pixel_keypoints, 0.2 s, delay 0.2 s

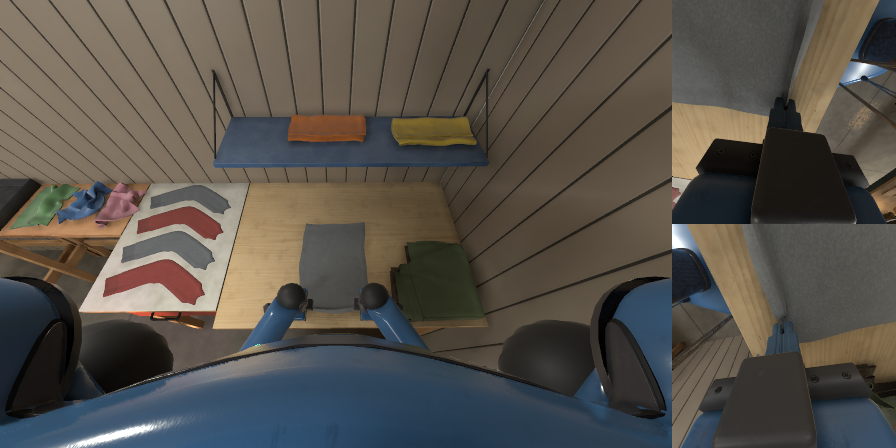R 102 303 805, -1 47 88, 0 -88 47, 4. L -120 305 804, 0 48 88, 0 88 -48, 4. Base. Head 0 58. Camera 858, 0 -53 -85

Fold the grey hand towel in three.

R532613486527623492527618485 L460614484465624491465619484 B500500500
